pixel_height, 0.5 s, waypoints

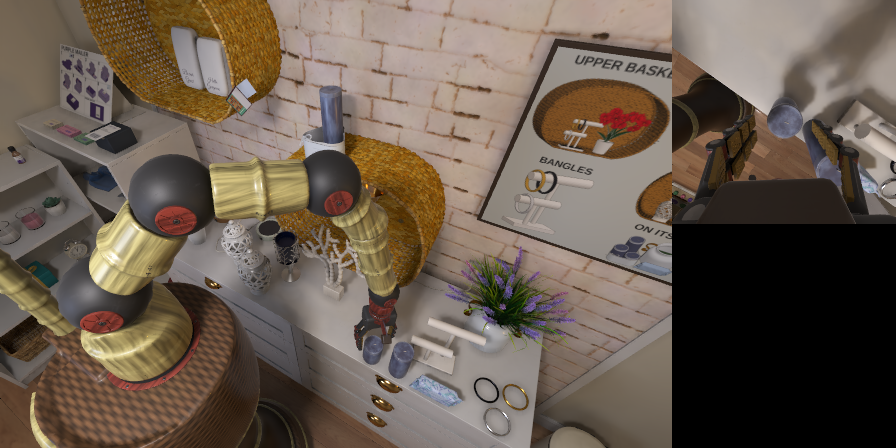R 127 988 469, 0 100 0, 98 0 18, 88. Base. Camera 1113, 0 70 71, 100 0 0

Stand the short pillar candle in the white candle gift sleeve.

R373342096500500500500 B500500500
